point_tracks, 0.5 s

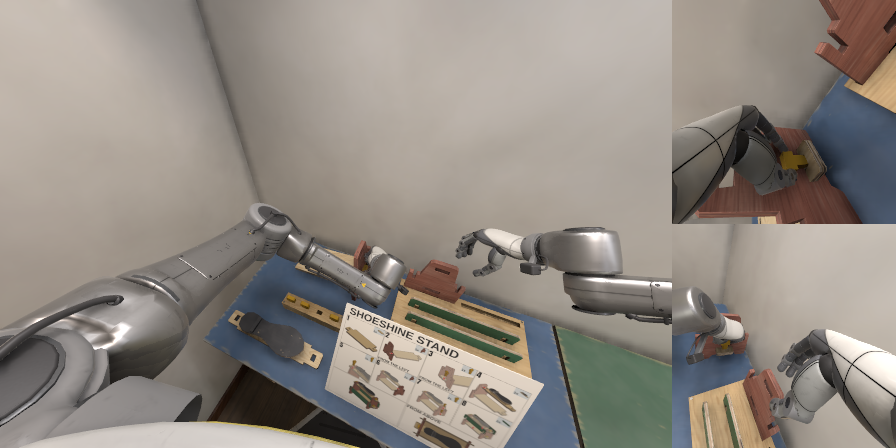R 359 104 602, -15 67 73, -28 -74 61, 42, tips 14 22 134, 24 79 136, 6 80 135, -11 80 131. L 114 164 831, -42 49 76, -41 65 -64, 16, tips 15 -29 134, 17 -72 135, 7 -49 68, -11 -47 60. Base. Camera 804, 0 -70 -71
0: (499.3, 233.3, 0.515)
1: (476.3, 271.6, 0.584)
2: (461.3, 252.2, 0.621)
3: (0.014, 0.022, 0.134)
4: (0.024, 0.079, 0.136)
5: (0.006, 0.080, 0.135)
6: (-0.011, 0.080, 0.131)
10: (384.9, 254.8, 0.739)
11: (364.2, 271.1, 0.819)
12: (367.3, 263.6, 0.842)
13: (0.015, -0.029, 0.134)
14: (0.017, -0.072, 0.135)
15: (0.007, -0.049, 0.068)
16: (-0.011, -0.047, 0.060)
base: (0.000, 0.000, 0.000)

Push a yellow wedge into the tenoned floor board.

0: (499.3, 233.3, 0.515)
1: (476.3, 271.6, 0.583)
2: (461.3, 252.2, 0.622)
3: (0.013, 0.022, 0.134)
4: (0.024, 0.079, 0.135)
5: (0.006, 0.079, 0.135)
10: (383.9, 258.3, 0.752)
11: (364.8, 272.5, 0.838)
12: (366.6, 268.2, 0.851)
13: (0.015, -0.038, 0.132)
14: (0.018, -0.064, 0.133)
15: (0.007, -0.048, 0.069)
16: (-0.011, -0.046, 0.061)
